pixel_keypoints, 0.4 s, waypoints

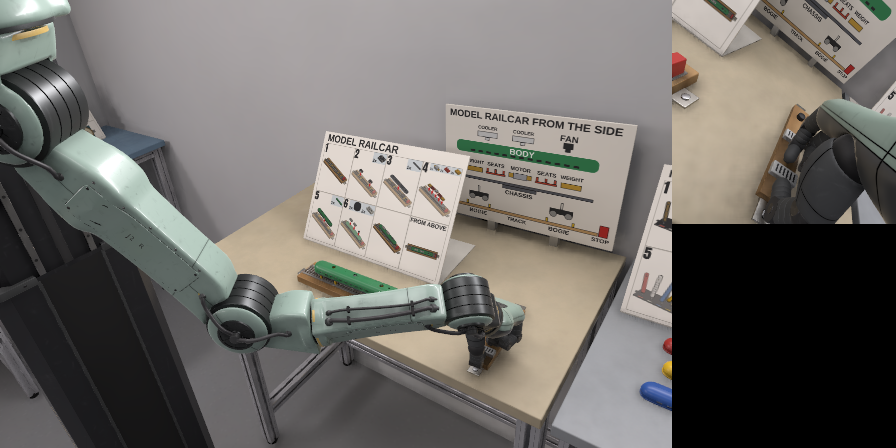R 287 243 934, 14 84 53, 63 -49 61, 11, tips 22 35 128, 23 78 130, 8 53 89, -14 49 80. Base. Camera 723, -12 -86 -51

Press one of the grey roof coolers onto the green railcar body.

R651619500647695502652684498t500503500i501493500m500500500r500500500 B500500500
